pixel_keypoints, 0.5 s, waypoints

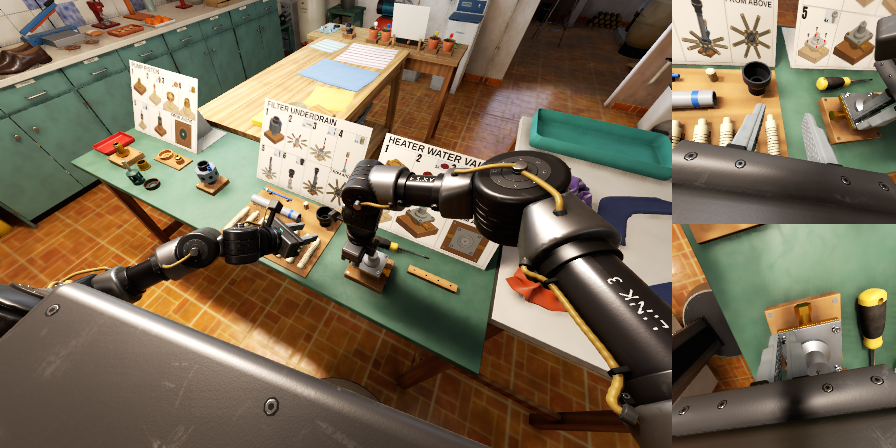R 59 103 709, 0 62 79, 48 -69 54, 8. L -82 23 713, 58 -11 81, 71 55 -43, 46. Base. Camera 706, 0 -62 -79

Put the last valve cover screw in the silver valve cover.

R523516503519558506521550499 L437520500 B500500500
